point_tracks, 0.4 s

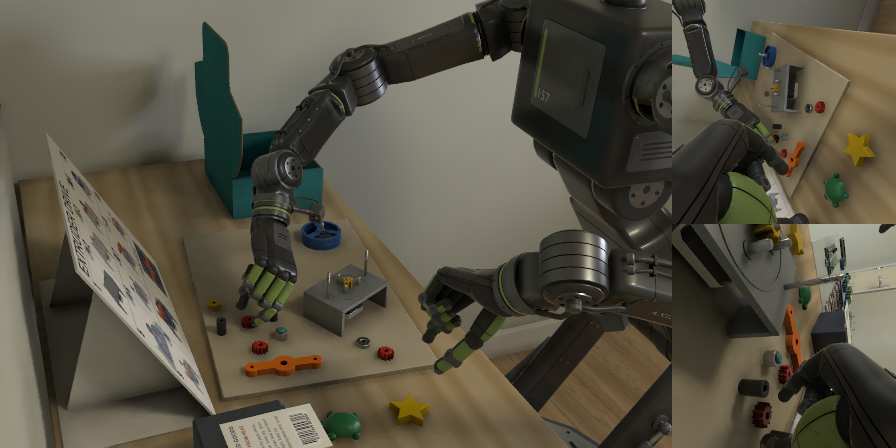R -130 132 1199, -53 84 9, 54 42 -73, 20, tips 15 23 125, 15 71 125, 7 44 74, -10 40 66, -22 39 59. L 121 148 938, -57 76 32, 15 48 -86, 25, tips 15 -19 124, 15 -74 125, 6 -44 75, -10 -40 66, -22 -39 60. Base. Camera 1529, 5 -88 -48
0: (291.2, 243.0, 1.189)
1: (244.1, 302.6, 1.214)
2: (256.2, 315.5, 1.185)
3: (0.015, 0.023, 0.125)
4: (0.015, 0.071, 0.125)
5: (0.007, 0.044, 0.074)
6: (-0.010, 0.040, 0.066)
7: (-0.022, 0.039, 0.059)
10: (500.4, 273.3, 0.899)
11: (441.4, 358.8, 0.918)
12: (431.5, 335.6, 0.957)
13: (0.015, -0.019, 0.124)
14: (0.015, -0.074, 0.125)
15: (0.006, -0.044, 0.075)
16: (-0.010, -0.040, 0.066)
17: (-0.022, -0.039, 0.060)
base: (0.000, 0.000, 0.000)

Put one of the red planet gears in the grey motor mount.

0: (291.0, 246.3, 1.192)
1: (244.1, 305.7, 1.217)
2: (256.5, 318.8, 1.188)
3: (0.015, 0.022, 0.125)
7: (-0.021, 0.040, 0.059)
10: (500.3, 273.2, 0.900)
11: (441.2, 358.5, 0.919)
12: (431.5, 335.5, 0.957)
14: (0.016, -0.074, 0.125)
16: (-0.010, -0.040, 0.067)
17: (-0.021, -0.039, 0.060)
